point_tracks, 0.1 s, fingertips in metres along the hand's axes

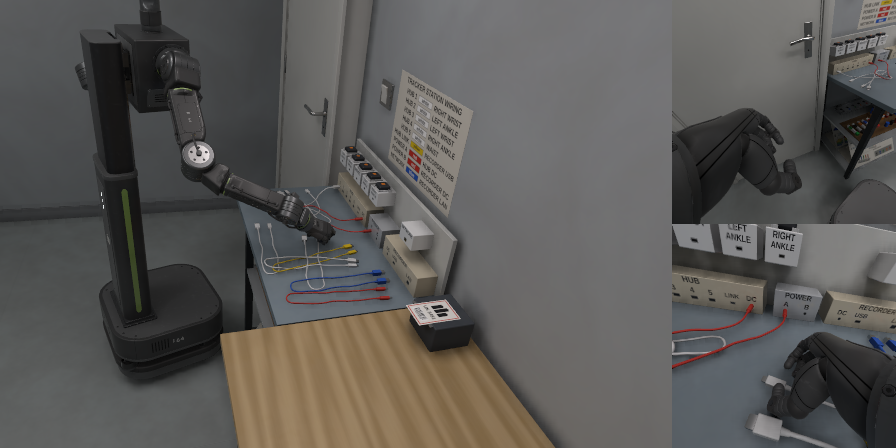R -52 42 1596, -9 48 87, 100 8 6, 13, tips 14 21 91, 14 57 91, 5 36 62, -8 34 55, -18 33 50. L -614 -504 2097, 8 100 -1, -95 7 -32, 15, tips 14 -20 90, 14 -58 91, 6 -37 62, -8 -34 56, -18 -33 50. Base. Camera 843, 10 -86 -49
0: (321.3, 217.7, 1.491)
1: (313.8, 235.6, 1.595)
2: (324.0, 236.4, 1.596)
3 thumb: (0.014, 0.021, 0.091)
4 index: (0.014, 0.057, 0.091)
5 middle: (0.005, 0.036, 0.062)
6 ring: (-0.008, 0.034, 0.055)
7 little: (-0.018, 0.033, 0.050)
10: (188.1, 76.0, 2.098)
11: (186.0, 104.1, 2.091)
12: (194.5, 104.2, 2.102)
13 thumb: (0.014, -0.020, 0.090)
14 index: (0.014, -0.058, 0.091)
15 middle: (0.006, -0.037, 0.062)
16 ring: (-0.008, -0.034, 0.056)
17 little: (-0.018, -0.033, 0.050)
base: (0.000, 0.000, 0.000)

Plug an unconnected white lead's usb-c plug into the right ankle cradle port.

0: (320.8, 220.5, 1.499)
1: (313.3, 238.1, 1.603)
2: (323.6, 238.9, 1.605)
5 middle: (0.005, 0.037, 0.061)
7 little: (-0.018, 0.033, 0.049)
10: (188.1, 76.0, 2.098)
11: (186.0, 104.2, 2.091)
12: (194.5, 104.2, 2.102)
13 thumb: (0.015, -0.020, 0.090)
14 index: (0.014, -0.059, 0.092)
15 middle: (0.006, -0.037, 0.061)
